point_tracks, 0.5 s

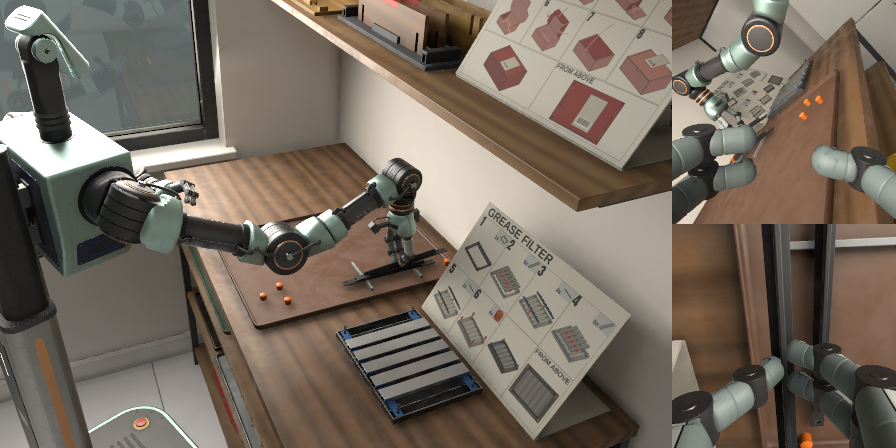R 160 86 1545, 5 82 57, -41 -51 76, 0, tips 0 -8 145, 12 9 147, -12 9 147. L -390 -34 1647, 73 39 -56, -45 89 3, 33, tips 0 26 129, 12 -24 130, -12 -24 130. Base. Camera 974, 2 -85 -53
0: (400.3, 217.8, 1.476)
1: (401.7, 260.1, 1.537)
2: (397.7, 255.7, 1.552)
3: (0.000, -0.008, 0.145)
4: (0.012, 0.009, 0.147)
5: (-0.012, 0.009, 0.147)
10: (160.6, 193.6, 1.714)
11: (182.3, 219.1, 1.648)
12: (191.3, 201.3, 1.646)
13: (0.000, 0.026, 0.129)
14: (0.012, -0.024, 0.130)
15: (-0.012, -0.024, 0.130)
base: (0.000, 0.000, 0.000)

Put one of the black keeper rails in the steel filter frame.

0: (400.1, 186.9, 1.369)
1: (422.8, 226.6, 1.429)
2: (419.6, 222.2, 1.445)
3: (0.000, 0.000, 0.141)
4: (0.012, 0.001, 0.143)
5: (-0.012, 0.001, 0.143)
10: (160.4, 193.6, 1.714)
11: (182.2, 219.2, 1.647)
12: (191.1, 201.3, 1.646)
base: (0.000, 0.000, 0.001)
